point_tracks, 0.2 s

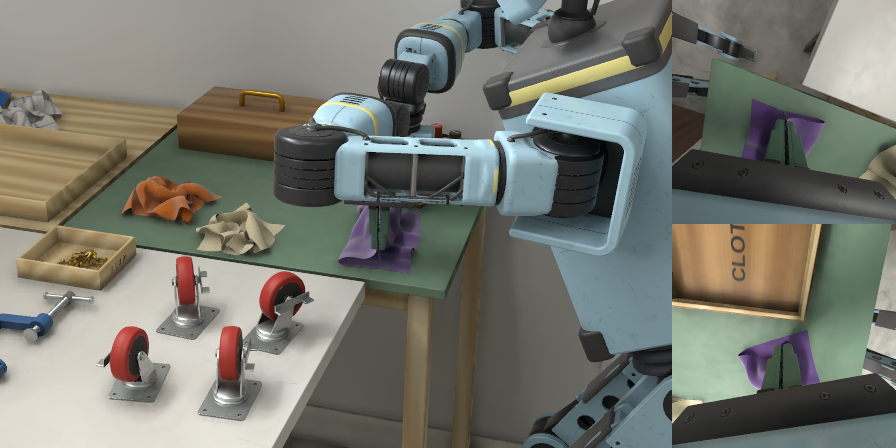R 116 -61 2031, -1 90 44, 99 7 -13, 1. L 71 28 1846, -1 90 44, -99 -7 14, 2. Base. Camera 1748, 1 -90 -44
0: (401.4, 127.3, 1.978)
1: (393.2, 188.8, 2.033)
2: (405.0, 189.6, 2.030)
10: (379.5, 173.1, 1.792)
11: (371.2, 239.3, 1.847)
12: (384.5, 240.3, 1.844)
base: (0.000, 0.000, 0.000)

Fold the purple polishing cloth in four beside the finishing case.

0: (396.2, 129.7, 1.982)
1: (388.4, 190.9, 2.036)
2: (399.3, 191.7, 2.033)
10: (373.8, 176.4, 1.796)
11: (365.9, 242.3, 1.851)
12: (378.0, 243.3, 1.848)
